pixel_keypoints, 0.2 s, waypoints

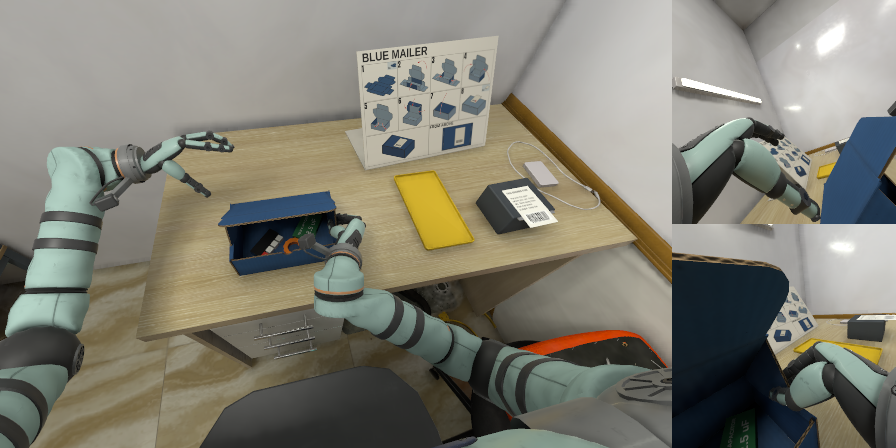R -2 -8 582, -46 -29 84, 81 -52 26, 0, tips 12 31 104, 17 44 106, 3 41 105. L -222 -99 500, 78 34 52, -54 79 29, 81, tips 12 10 103, 18 -89 104, 3 -90 105. Base. Head -12 47. Camera 572, 3 -56 -82

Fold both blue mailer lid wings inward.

R529521503494497502502489502t499518493i499482492m500498499 L315412565378473574393419523t500500500i500500500m500500500 B500500500
